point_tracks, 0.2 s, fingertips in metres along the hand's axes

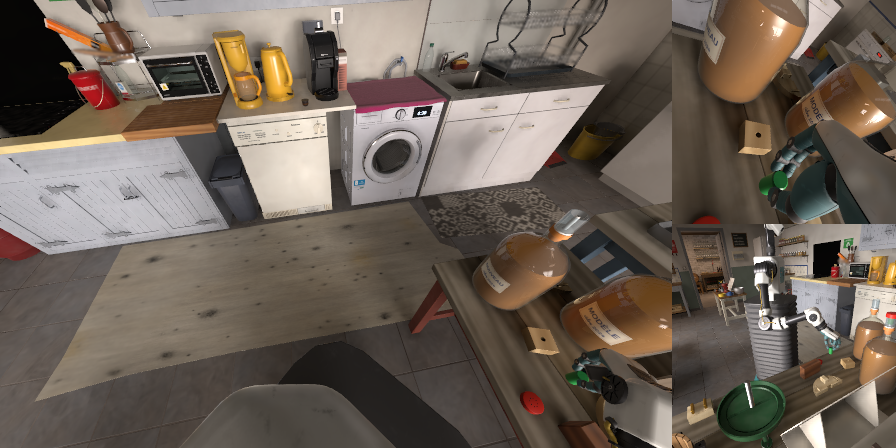R 563 343 509, 4 66 75, 60 -62 51, 16, tips 14 28 124, 24 57 126, 6 60 125, -10 41 57, -22 41 52. Base. Camera 764, -3 -66 -75
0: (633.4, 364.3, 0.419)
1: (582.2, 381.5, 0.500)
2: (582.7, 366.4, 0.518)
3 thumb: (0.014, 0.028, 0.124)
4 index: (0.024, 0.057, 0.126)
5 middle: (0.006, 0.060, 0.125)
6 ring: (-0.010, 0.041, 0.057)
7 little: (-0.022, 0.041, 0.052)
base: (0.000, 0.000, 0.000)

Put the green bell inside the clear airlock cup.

0: (651.0, 341.7, 0.397)
1: (594.0, 360.4, 0.482)
2: (593.7, 351.5, 0.492)
3 thumb: (0.017, 0.038, 0.122)
4 index: (0.023, 0.052, 0.124)
5 middle: (0.006, 0.056, 0.123)
6 ring: (-0.011, 0.042, 0.057)
7 little: (-0.022, 0.042, 0.051)
